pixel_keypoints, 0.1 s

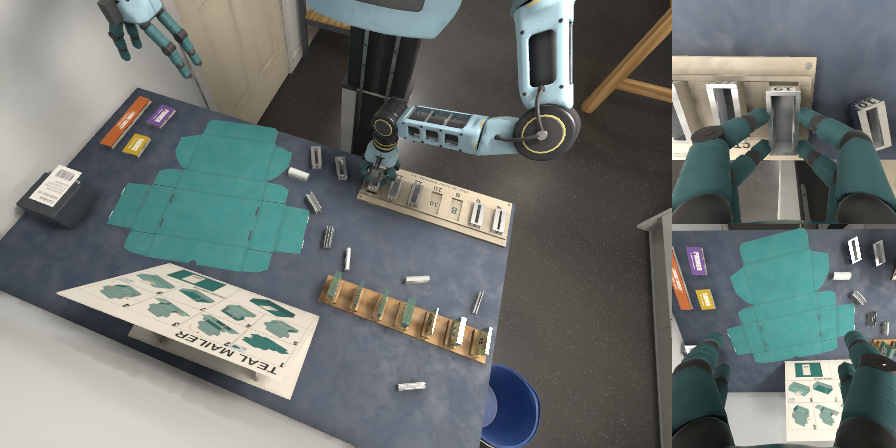R -332 -316 612, -2 43 90, 94 32 -14, 112, tips 19 -66 131, 19 66 131, -19 66 131, -19 -66 131. L 118 -142 931, -2 43 90, -94 -32 13, 24, tips 19 19 131, 19 -21 131, -19 -20 131, -19 20 131. Base. Camera 830, 2 -43 -90

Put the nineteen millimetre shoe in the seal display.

R288148500i500500500m500500500r500500500 L547389502535424503544429506t500483494i500530485m500528487r500474488 B500500500
